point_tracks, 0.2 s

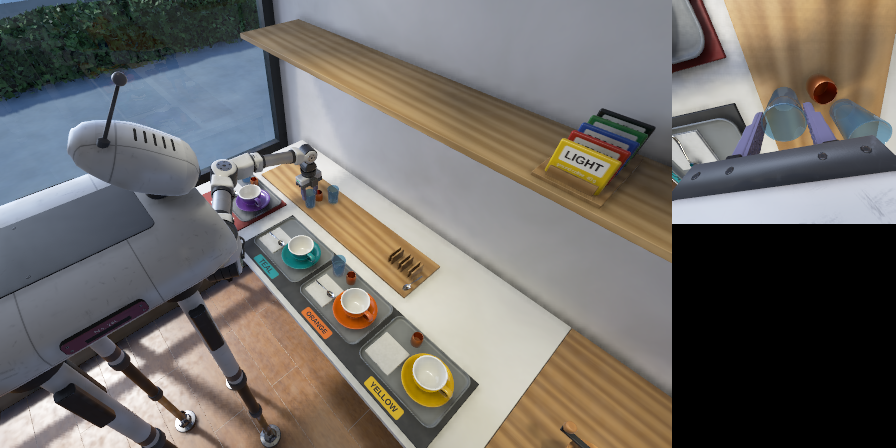R -120 -134 1572, -1 69 72, 76 -47 46, 53. Base. Camera 1123, 1 -69 -72
0: (307.6, 172.9, 1.485)
1: (302.4, 197.1, 1.555)
2: (315.0, 190.4, 1.588)
base: (0.000, 0.000, 0.000)

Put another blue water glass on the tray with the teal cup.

0: (304.2, 171.9, 1.456)
1: (299.7, 196.3, 1.528)
2: (311.2, 190.1, 1.558)
